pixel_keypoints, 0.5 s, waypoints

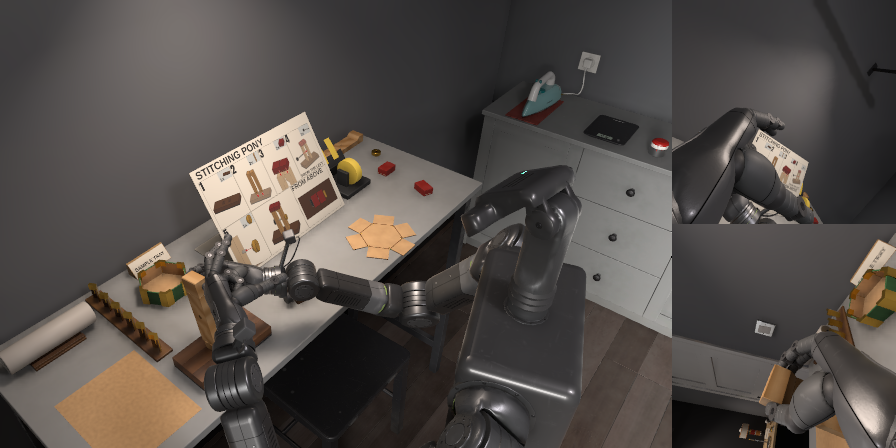R -279 119 1148, -65 17 -74, -75 -23 61, 40, tips 15 20 124, 23 74 125, 6 75 125, -10 43 56, -22 42 51. L -143 63 969, 47 -57 68, 84 52 -15, 96, tips 15 12 123, 23 -106 124, 6 -106 125, -10 -40 66, -21 -39 60. Base. Camera 1000, 0 -79 -61

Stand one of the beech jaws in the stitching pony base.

R417575493382604495367591483t504538486i498479495m500480493r500500500l500500500 L374622500444580500390527500t500500500i500500500r500500500l499500500 B500500500
